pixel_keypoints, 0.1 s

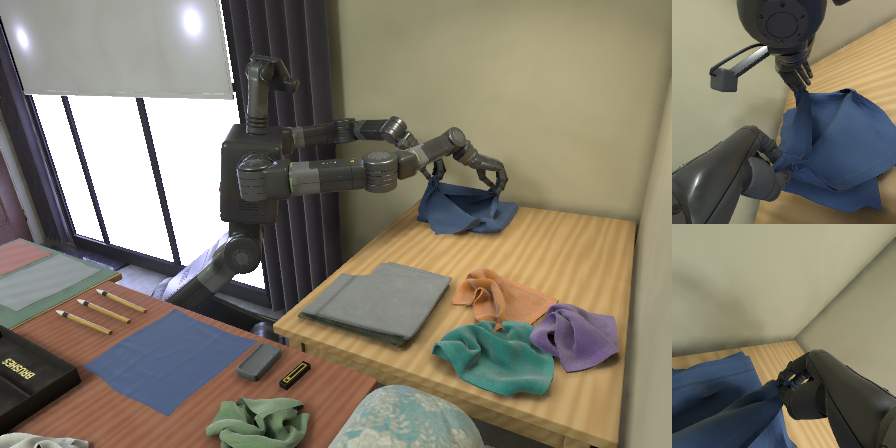R 503 -112 1480, 29 88 38, 96 -27 -10, 0, tips 16 54 118, 24 62 126, 3 56 123, -13 54 122, -27 55 109. L 333 -149 1587, 20 90 38, -98 17 12, 1, tips 12 -44 121, 16 -60 125, 5 -61 125, -13 -57 122, -27 -57 109. Base. Camera 1413, -7 -92 -40

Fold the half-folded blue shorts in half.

R650403517653456517659452517t505524484i495474488m502493497r500500500l500500500 L594393516595442516598441517t508467479i504523490m500511495r500501499l500500500 B500500500
